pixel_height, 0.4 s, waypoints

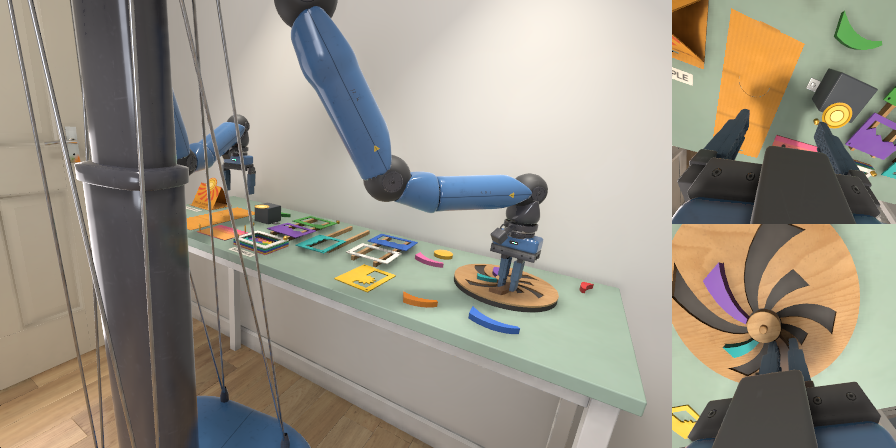R 430 348 780, 0 100 0, 74 0 -68, 15. L -337 266 1292, 0 100 0, 92 0 -38, 94. Base. Camera 379, 2 28 96, 100 -6 0

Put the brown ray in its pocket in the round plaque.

R507283030500500500522 L238188114 B500500500
